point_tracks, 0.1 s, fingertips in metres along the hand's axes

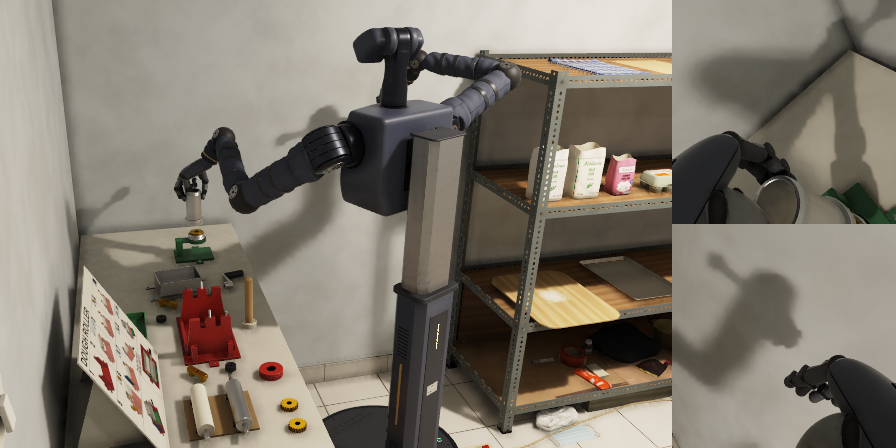R 191 -401 2429, -3 93 37, -68 -29 67, 96, tips 15 -12 123, 21 106 124, 4 106 125, -13 107 122, -28 104 102. L -468 -91 2212, -3 93 37, 98 -5 21, 42, tips 15 -17 124, 24 -74 125, 6 -74 125, -10 -42 56, -22 -42 51. Base. Camera 961, 4 -93 -37
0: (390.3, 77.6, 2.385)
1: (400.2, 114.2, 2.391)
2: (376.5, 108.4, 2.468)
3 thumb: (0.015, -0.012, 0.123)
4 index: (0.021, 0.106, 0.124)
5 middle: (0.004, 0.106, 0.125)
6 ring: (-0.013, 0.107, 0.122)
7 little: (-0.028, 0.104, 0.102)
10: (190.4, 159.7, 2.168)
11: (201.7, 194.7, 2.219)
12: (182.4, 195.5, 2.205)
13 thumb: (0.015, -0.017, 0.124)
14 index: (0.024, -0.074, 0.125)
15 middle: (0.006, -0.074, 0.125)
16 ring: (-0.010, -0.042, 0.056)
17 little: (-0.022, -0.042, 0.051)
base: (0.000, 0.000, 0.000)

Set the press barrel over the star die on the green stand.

0: (390.4, 77.5, 2.384)
1: (400.3, 114.1, 2.389)
2: (376.5, 108.3, 2.467)
10: (191.2, 162.4, 2.176)
11: (200.1, 197.2, 2.226)
12: (185.5, 198.0, 2.215)
13 thumb: (0.017, -0.040, 0.119)
14 index: (0.023, -0.062, 0.123)
15 middle: (0.006, -0.063, 0.122)
17 little: (-0.021, -0.041, 0.051)
